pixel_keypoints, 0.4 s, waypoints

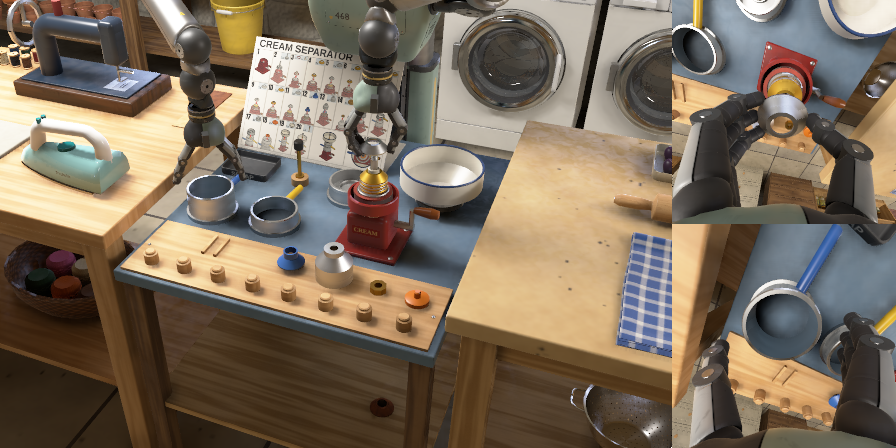R -295 -117 1751, 1 81 58, 97 -14 18, 126, tips 0 -76 145, 23 74 146, 0 74 147, -23 74 146. L 80 -164 1558, -1 81 59, 99 9 -11, 53, tips 0 34 145, 23 -30 146, 0 -37 147, -23 -30 146. Base. Camera 1010, -1 -82 -58

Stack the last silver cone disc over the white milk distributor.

R368356500t500500500i500499500m500500500r500500500 L541316509552396508525392507t500491499i500501500m500510499r500502500 B500500500
